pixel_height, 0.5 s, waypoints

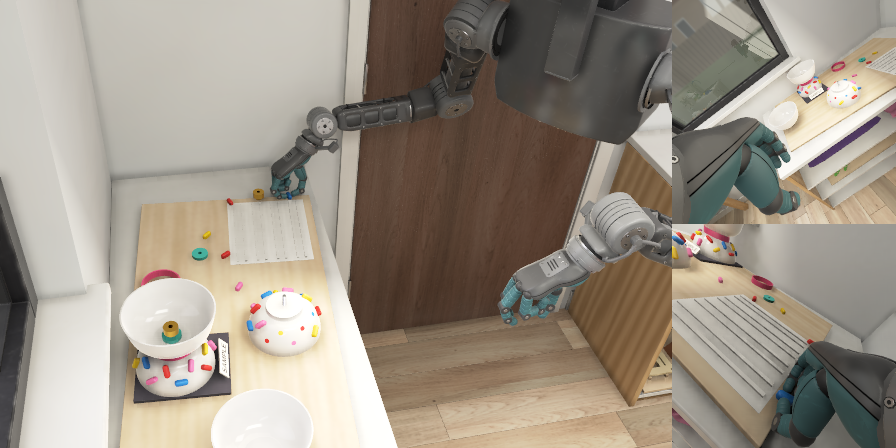R -76 1175 1551, 4 99 -14, -92 -2 -40, 2, tips 18 34 106, 18 59 108, 6 43 74, -10 40 66. L 360 870 852, 0 100 0, 98 0 20, 40, tips 15 -19 125, 23 -74 125, 6 -74 125, -10 -40 66. Base. Camera 1183, 3 63 78, 100 -4 0

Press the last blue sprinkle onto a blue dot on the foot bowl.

R288195016500500500498t500503500i500499499m500500500 L526312314500500500499t500500499i500500500m500500500r500500500 B500500500
